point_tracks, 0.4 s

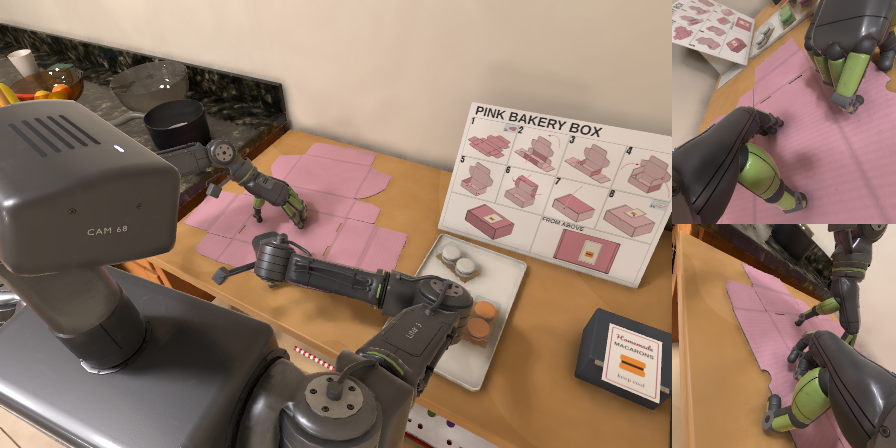R -155 99 936, 1 56 83, -32 -78 53, 33, tips 21 13 108, 16 78 107, 6 44 74, -10 40 66, -21 39 60. L -145 -6 1029, 10 70 71, -97 -8 22, 96, tips 12 8 122, 21 -106 124, 3 -102 126, -13 -107 122, -28 -104 102. Base. Camera 714, -7 -72 -69
0: (259.9, 238.4, 0.837)
1: (270.9, 275.6, 0.922)
2: (265.7, 256.5, 0.950)
3: (0.021, 0.013, 0.108)
4: (0.016, 0.078, 0.107)
5: (0.006, 0.044, 0.074)
6: (-0.010, 0.040, 0.066)
7: (-0.021, 0.039, 0.060)
10: (267.9, 184.3, 0.944)
11: (257.1, 218.7, 1.042)
12: (299.9, 222.5, 1.016)
13: (0.012, 0.008, 0.122)
14: (0.021, -0.106, 0.124)
15: (0.003, -0.102, 0.126)
16: (-0.013, -0.107, 0.122)
17: (-0.028, -0.104, 0.102)
base: (0.000, 0.000, 0.000)

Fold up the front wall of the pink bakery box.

0: (255.0, 246.1, 0.822)
1: (272.2, 268.0, 0.928)
2: (267.2, 253.2, 0.941)
3: (0.017, 0.017, 0.107)
4: (0.015, 0.078, 0.107)
10: (269.4, 190.8, 0.954)
11: (256.7, 224.2, 1.049)
12: (299.2, 229.4, 1.025)
13: (0.018, 0.008, 0.123)
15: (0.005, -0.111, 0.126)
